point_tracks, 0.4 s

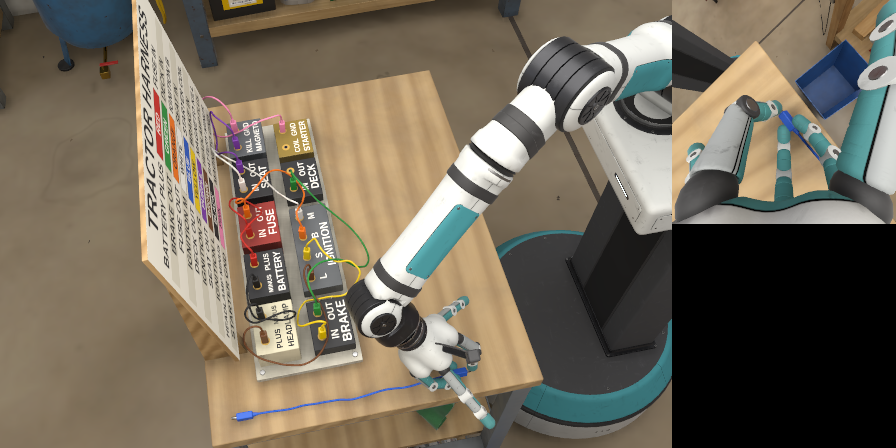R 210 244 1174, 62 48 62, -78 43 44, 23, tips 0 -17 147, 113 -37 129, 12 15 148, -13 18 149, -113 -37 129. Base. Camera 1171, -5 -55 -84
0: (421.2, 340.4, 1.100)
1: (470.7, 363.1, 1.165)
2: (448.8, 371.7, 1.184)
3: (0.000, -0.017, 0.147)
4: (0.113, -0.037, 0.129)
5: (0.012, 0.015, 0.148)
6: (-0.013, 0.018, 0.149)
7: (-0.113, -0.037, 0.129)
base: (0.000, 0.000, 0.000)

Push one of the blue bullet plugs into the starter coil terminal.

0: (422.0, 335.5, 1.084)
1: (467.9, 360.5, 1.152)
2: (454.2, 365.9, 1.164)
5: (0.005, 0.012, 0.144)
6: (-0.006, 0.015, 0.145)
7: (-0.114, -0.037, 0.128)
